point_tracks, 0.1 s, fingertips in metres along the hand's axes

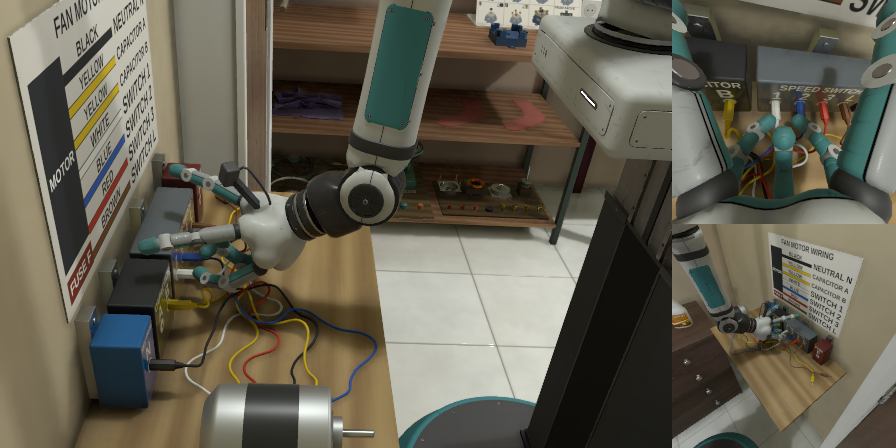R -173 45 831, -85 34 39, 45 11 89, 89, tips 0 -119 127, 112 -36 129, 11 15 147, 12 -17 93, -18 -6 147. Base. Camera 556, 7 -84 -53
0: (277.9, 226.0, 0.784)
1: (174.4, 254.3, 0.782)
2: (227.8, 259.7, 0.879)
3 thumb: (0.000, -0.119, 0.127)
4 index: (0.112, -0.036, 0.129)
5 middle: (0.011, 0.015, 0.147)
6 ring: (0.012, -0.017, 0.093)
7 little: (-0.018, -0.006, 0.147)
base: (0.000, 0.000, 0.000)

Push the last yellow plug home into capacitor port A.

0: (278.1, 214.9, 0.782)
1: (176.9, 236.5, 0.797)
2: (236.4, 248.6, 0.885)
7 little: (-0.017, -0.006, 0.146)
